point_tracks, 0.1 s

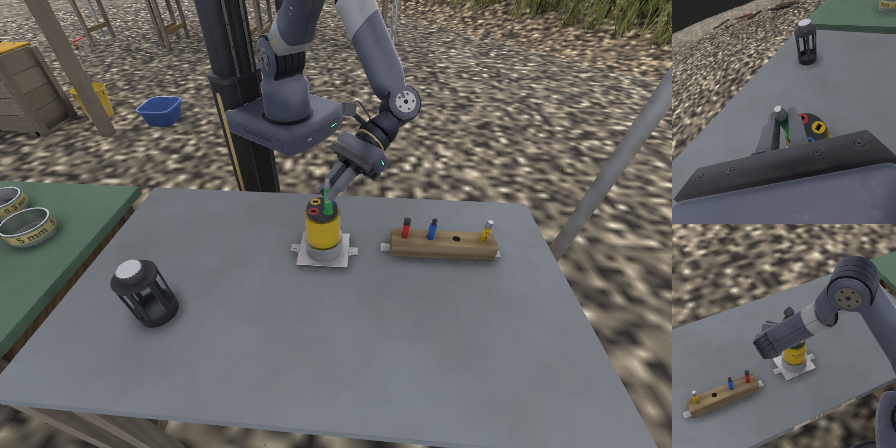R -16 -64 632, -64 76 -3, -64 -52 56, 15. Base. Camera 582, -1 -73 -69
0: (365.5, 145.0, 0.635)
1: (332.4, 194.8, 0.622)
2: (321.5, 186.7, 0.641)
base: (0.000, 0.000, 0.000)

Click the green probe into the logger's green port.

0: (365.2, 144.6, 0.635)
1: (334.7, 196.2, 0.617)
2: (319.1, 184.8, 0.645)
